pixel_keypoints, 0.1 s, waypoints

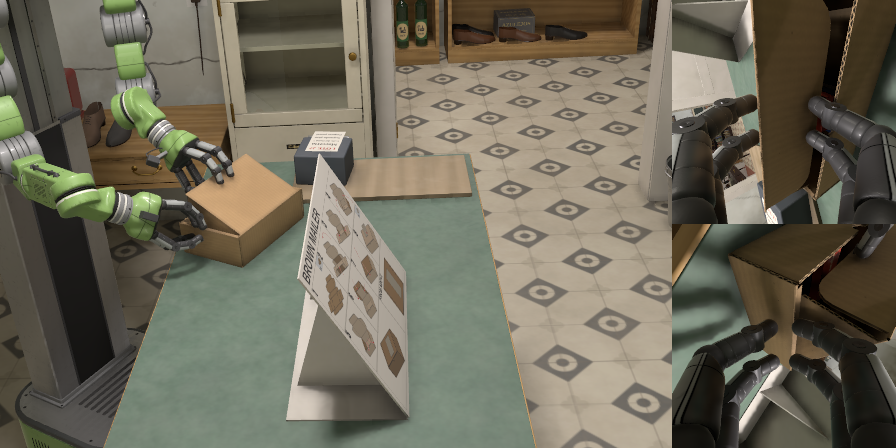R -285 14 1812, 80 27 54, 26 -96 9, 11, tips 19 -12 147, 18 15 147, -18 12 147, -18 -12 147. L -250 -83 1906, 74 66 -11, -43 60 67, 43, tips 18 29 146, 18 -30 146, -18 -30 146, -18 30 147. Base. Camera 949, -6 -87 -49

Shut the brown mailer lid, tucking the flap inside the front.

R306491503358524503360509503t500500500i500467483m500501500r500501500 L345383496377456501388435503t500501500i500501500m500501500r500498499 B500500500
